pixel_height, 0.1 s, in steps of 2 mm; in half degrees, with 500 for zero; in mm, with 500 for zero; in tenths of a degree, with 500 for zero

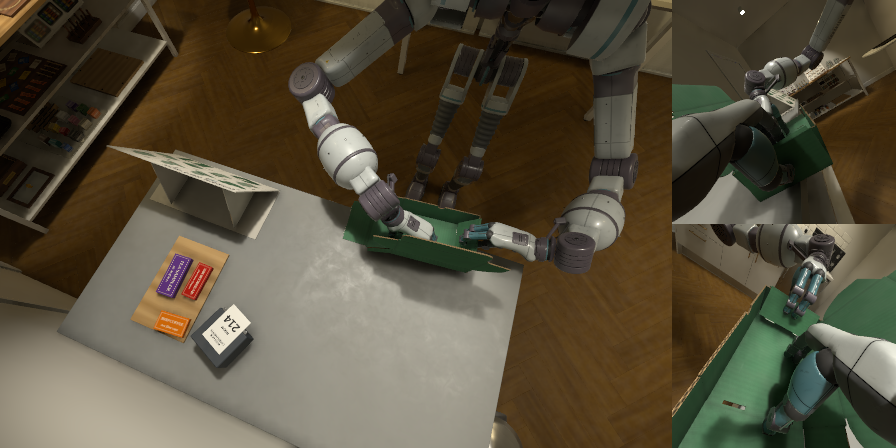R 193 1022 356, 1 100 -2, 91 -2 -42, 110, tips 22 -7 153, 29 124 155, 6 123 154. L 369 989 339, -50 85 14, 82 52 -23, 31, tips 22 -34 152, 29 -84 153, 6 -87 153. Base. Camera 1893, -4 93 38, 100 5 0

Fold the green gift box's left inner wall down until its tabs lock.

R410240429501501499485t501507501i500500500m499497501 L473239458502500505482t501484497i500504499m500502500 B500500500
